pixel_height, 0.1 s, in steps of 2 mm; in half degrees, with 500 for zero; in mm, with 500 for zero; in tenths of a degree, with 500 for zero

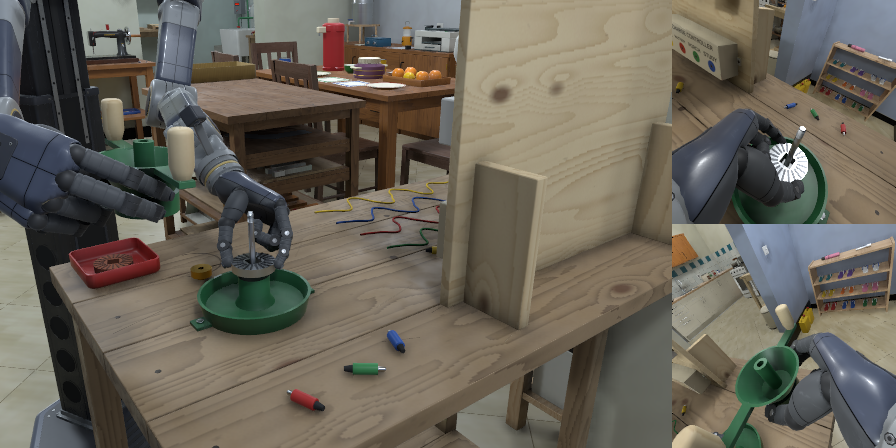R -179 160 502, 62 53 58, 68 0 -73, 49, tips 14 13 125, 23 78 126, 5 77 125, -10 43 56, -22 41 51. L -108 317 704, -3 67 -74, -100 0 3, 35, tips 16 -12 124, 15 -79 125, 6 -45 63, -11 -43 56, -22 -42 51. Base. Camera 1209, 0 36 93, 100 0 0

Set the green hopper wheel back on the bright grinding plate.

R137189526500500500486t505530493i499485498m500485496r500500500l501500500 L254262443500500500485t501485498i502516497m500500500r500500500l501501501 B500500500
